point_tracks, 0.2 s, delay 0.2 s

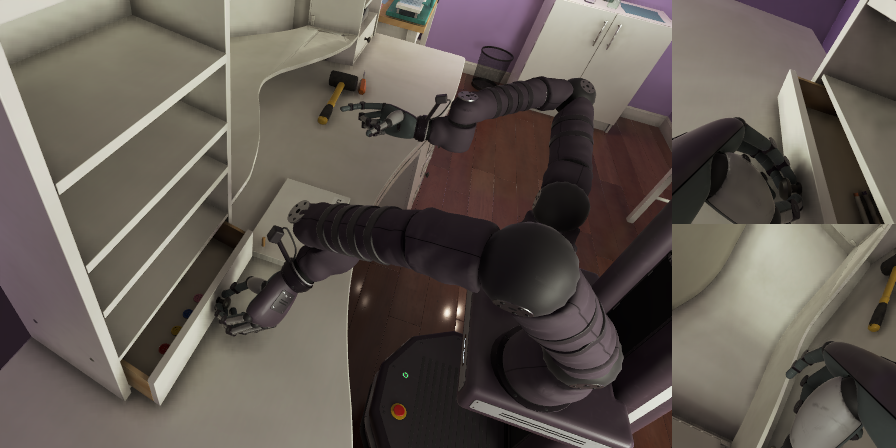R 52 -250 1054, -91 21 -36, -41 -60 68, 82, tips 15 -25 137, 15 109 141, 6 35 80, -8 32 70, -22 32 63. L -211 145 831, -79 9 60, 24 -86 44, 12, tips 16 -31 139, 20 -57 140, 4 -59 141, -12 -53 136, -27 -55 121. Camera 765, 16 -71 -69
0: (399.0, 113.5, 1.098)
1: (366.1, 129.1, 1.020)
2: (347.3, 110.5, 1.089)
3: (0.015, -0.025, 0.137)
4: (0.015, 0.109, 0.141)
5: (0.006, 0.035, 0.080)
6: (-0.008, 0.032, 0.070)
7: (-0.022, 0.032, 0.063)
10: (268.5, 300.5, 0.759)
11: (227.4, 291.4, 0.839)
12: (221.4, 307.4, 0.824)
13: (0.016, -0.031, 0.139)
14: (0.020, -0.057, 0.140)
15: (0.004, -0.059, 0.141)
16: (-0.012, -0.053, 0.136)
17: (-0.027, -0.055, 0.121)

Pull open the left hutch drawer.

0: (399.0, 113.4, 1.098)
1: (366.1, 129.1, 1.020)
2: (347.3, 110.4, 1.090)
3: (0.015, -0.024, 0.137)
4: (0.016, 0.109, 0.141)
7: (-0.022, 0.031, 0.063)
10: (302.8, 319.7, 0.742)
11: (256.5, 311.9, 0.819)
12: (253.0, 322.2, 0.810)
13: (0.019, -0.064, 0.124)
14: (0.019, -0.037, 0.131)
15: (0.005, -0.045, 0.135)
17: (-0.027, -0.056, 0.121)
